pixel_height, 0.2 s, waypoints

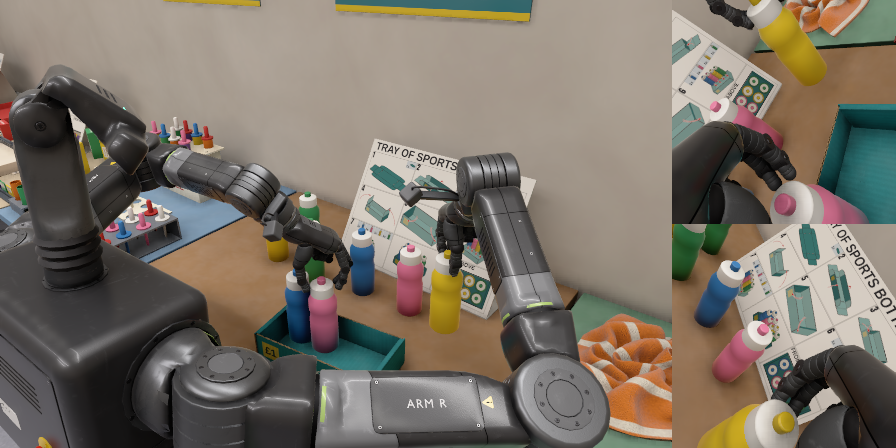R 177 484 752, 0 100 0, -2 0 100, 34, tips 15 20 124, 24 71 125, 6 68 125, -10 42 56, -22 41 51. L -47 548 787, 0 100 0, -98 0 -22, 44, tips 15 -16 124, 24 -74 125, 6 -74 125, -10 -43 56, -22 -41 51. Base. Camera 699, -2 48 88, 100 4 0

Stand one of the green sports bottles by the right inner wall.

R419256221499493500485t502526493i498486497m500489496r500500500l501499501 L321264186500497500525t500513500i500485500m500485500r500502506l501502505 B500500500
